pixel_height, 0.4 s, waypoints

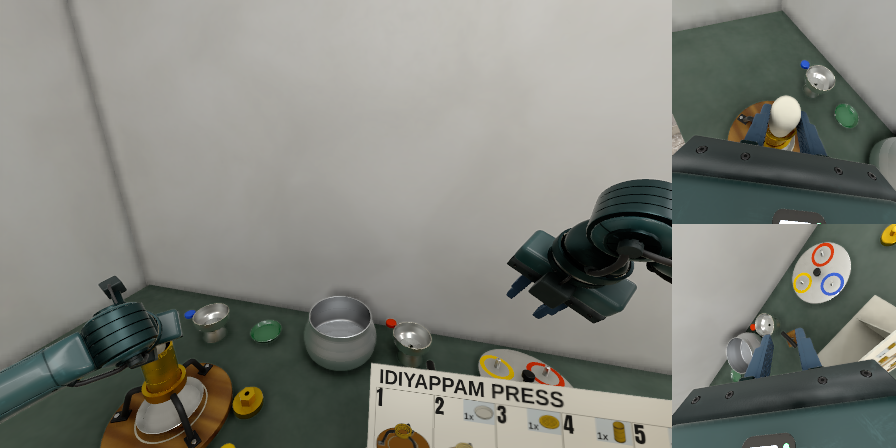R 306 249 345, 10 83 55, 62 38 -68, 32. L -357 369 396, -41 64 65, 84 0 54, 36. Base. Camera 584, 0 33 94, 100 0 0

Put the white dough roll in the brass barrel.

R527300335 L151341204500500500517 B500500500
